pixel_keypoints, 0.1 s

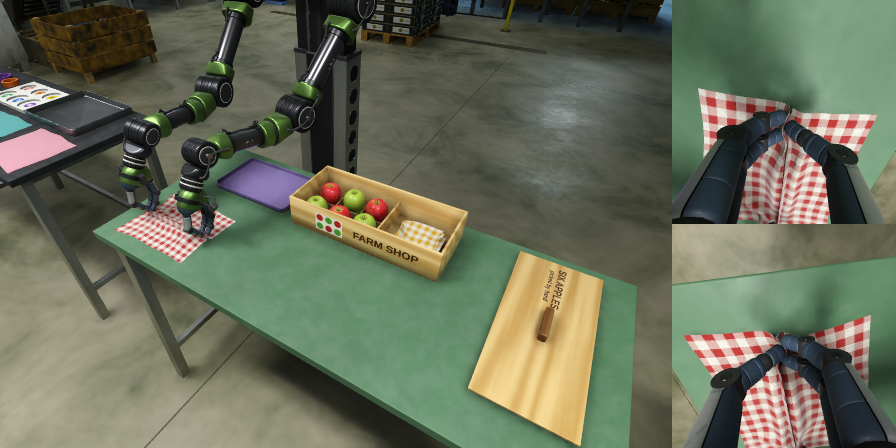R -587 -55 1232, 3 74 67, 55 -57 61, 0, tips 0 -7 145, 12 5 147, -12 4 147. L -388 20 1141, 3 74 67, -50 59 -63, 0, tips 0 9 146, 12 -6 147, -12 -6 147. Base. Camera 772, 0 -77 -64

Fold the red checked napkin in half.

R298422495308472493316465497t500524486i500481490m500480489 L354456493t500475486i500521488m500521489
